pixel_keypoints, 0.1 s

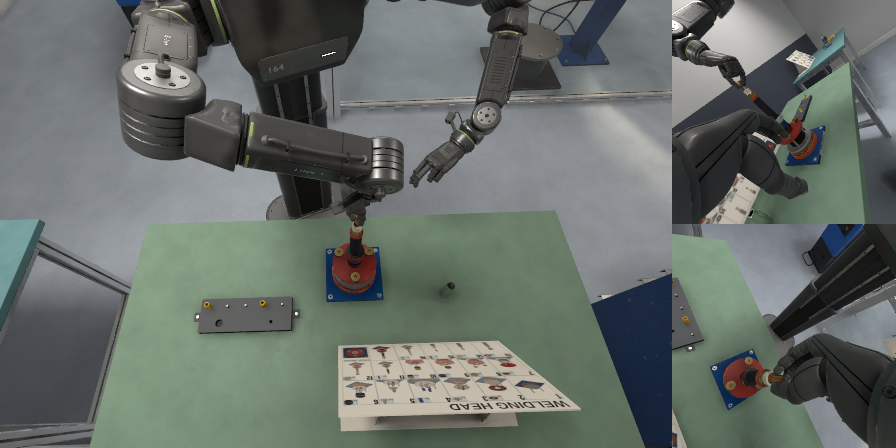R 45 -11 676, 18 70 69, -42 -58 70, 5, tips 13 30 104, 20 50 105, 5 44 106, -8 34 55, -18 33 50. L 230 -119 885, -28 63 72, 75 -32 58, 59, tips 13 -4 104, 20 -75 105, 5 -75 105, -8 -34 56, -18 -33 50. Base. Camera 936, -2 -46 -89

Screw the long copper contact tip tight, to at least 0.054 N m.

R512418501523494504518487498t501512497i499494499m500498498r500500498l501500498 L609377500593426497577436503t500500500i500500500m499500500l500500500 B500500500
